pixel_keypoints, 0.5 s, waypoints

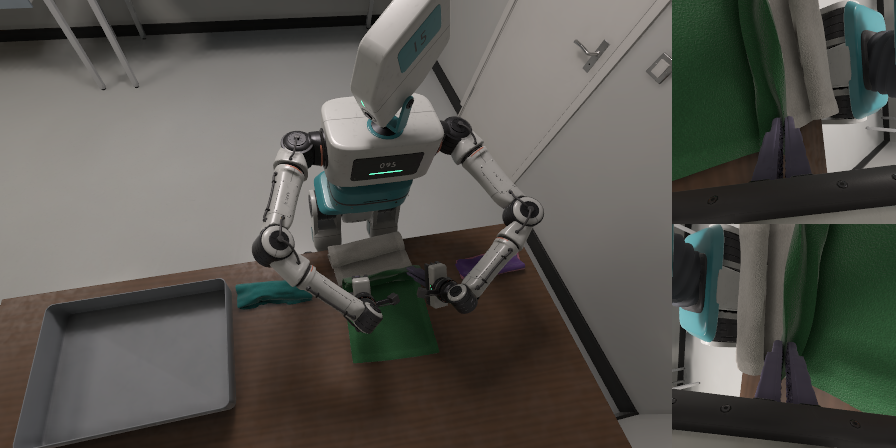R 71 189 1097, -4 -19 98, 11 97 20, 6. L 257 161 1128, -31 -15 94, -11 -98 -19, 4. Base. Camera 1888, 6 -51 -86

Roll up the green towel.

R524621506520585498521591499 L595600507575570499574576500 B500500500
